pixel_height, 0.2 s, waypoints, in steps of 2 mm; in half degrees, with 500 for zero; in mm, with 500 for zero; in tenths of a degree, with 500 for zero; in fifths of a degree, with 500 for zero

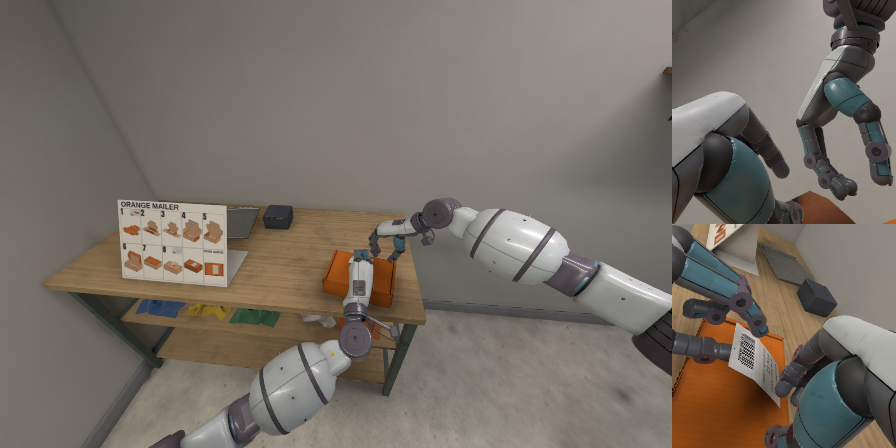R 166 559 567, -9 100 1, -83 -8 56, 32, tips 21 31 153, 30 84 154, 6 84 154. L 87 539 518, 10 36 93, 4 93 -37, 16, tips 21 -31 153, 23 -81 154, 8 -54 93. Base. Head 5 37. Camera 1534, 0 60 80, 100 0 0

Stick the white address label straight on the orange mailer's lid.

R382254487500500500501t500500500i500501500m500501500 L361263492500500500499t500500500i500500500m500500500 B500500500
